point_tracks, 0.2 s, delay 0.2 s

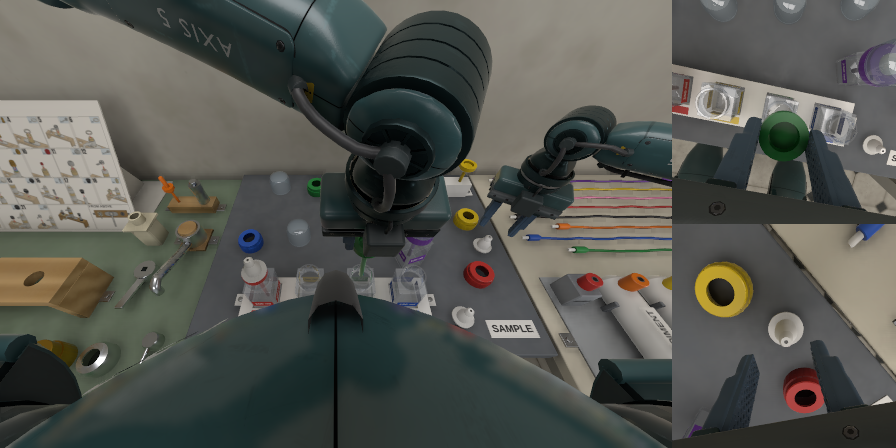R 342 2 501, 0 62 79, 87 39 -31, 45. L 43 22 316, 0 40 92, 100 1 -1, 38. Base. Head 0 52. Camera 480, 0 -62 -79
0: (536.0, 180.3, 0.407)
1: (481.7, 217.8, 0.511)
2: (515.0, 230.0, 0.491)
10: (383.7, 192.3, 0.206)
11: (389.4, 239.6, 0.316)
12: (345.1, 239.2, 0.316)
base: (0.000, 0.000, 0.000)
head: (-0.001, 0.906)

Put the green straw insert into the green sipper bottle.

0: (535.5, 180.3, 0.406)
1: (481.3, 217.7, 0.511)
2: (514.7, 229.9, 0.491)
10: (375.3, 233.9, 0.252)
11: (380.9, 262.3, 0.362)
12: (346.3, 262.1, 0.363)
head: (-0.003, 0.905)
